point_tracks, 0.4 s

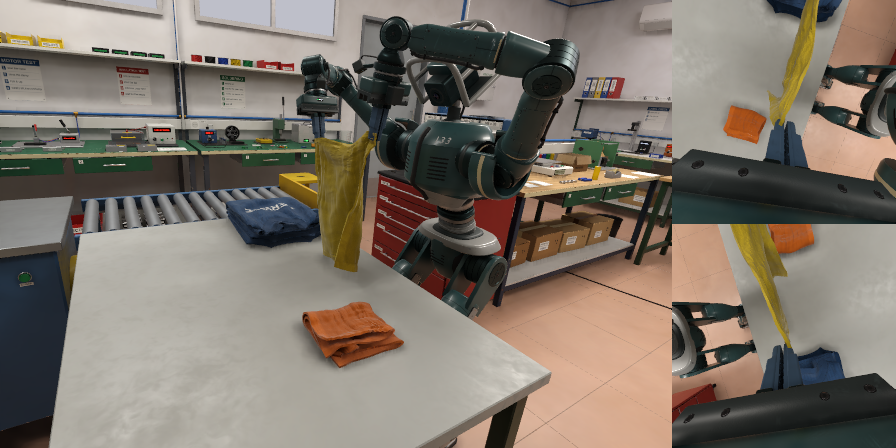R -47 -246 1068, 8 100 2, -89 8 -44, 3. L 90 -205 847, -17 87 46, 83 -12 55, 3. Base. Camera 1274, 6 -94 -33
0: (315.4, 96.8, 1.065)
1: (322.2, 138.4, 1.073)
2: (315.1, 138.3, 1.063)
10: (386.2, 79.0, 0.793)
11: (377.8, 133.9, 0.854)
12: (370.2, 133.8, 0.841)
base: (0.000, 0.000, 0.000)

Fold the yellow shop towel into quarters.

0: (324.8, 86.7, 1.048)
1: (328.6, 130.2, 1.078)
2: (322.6, 130.1, 1.069)
10: (391.9, 87.0, 0.808)
11: (385.3, 141.0, 0.865)
12: (378.4, 141.1, 0.855)
